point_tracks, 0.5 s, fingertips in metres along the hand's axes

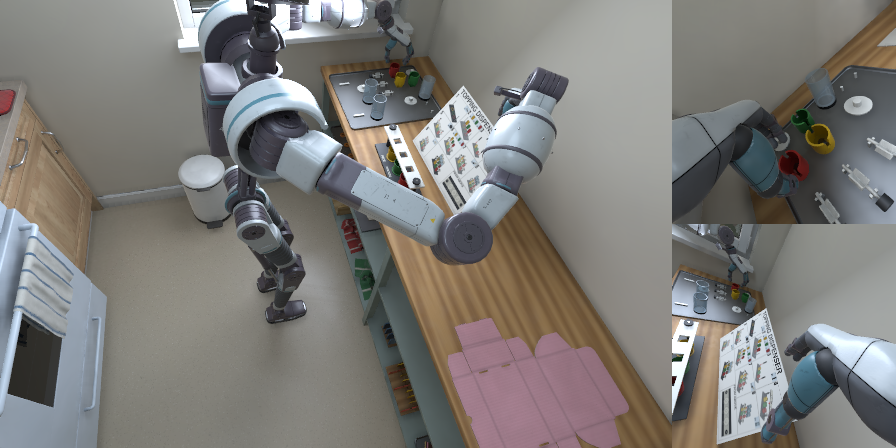R 520 -307 1199, -6 56 82, 34 -77 55, 119, tips 21 -14 152, 30 130 154, 6 130 155. L 293 -793 1857, -6 56 83, -100 -4 -5, 61, tips 21 -17 153, 30 -99 154, 5 -99 155. Base. Camera 2012, 7 -56 -83
0: (518.8, 92.7, 1.100)
1: (499.1, 139.4, 1.161)
2: (503.4, 111.5, 1.237)
3 thumb: (0.021, -0.014, 0.152)
4 index: (0.030, 0.130, 0.154)
5 middle: (0.006, 0.130, 0.155)
10: (400.7, 35.4, 1.757)
11: (387.2, 58.7, 1.855)
12: (403.9, 59.7, 1.859)
13 thumb: (0.021, -0.017, 0.153)
14 index: (0.030, -0.099, 0.154)
15 middle: (0.005, -0.099, 0.155)
base: (0.000, 0.000, 0.000)

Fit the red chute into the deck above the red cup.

0: (518.8, 92.7, 1.101)
1: (499.1, 139.4, 1.161)
2: (503.4, 111.5, 1.238)
10: (398.5, 44.7, 1.793)
11: (385.4, 67.2, 1.890)
12: (401.7, 67.9, 1.895)
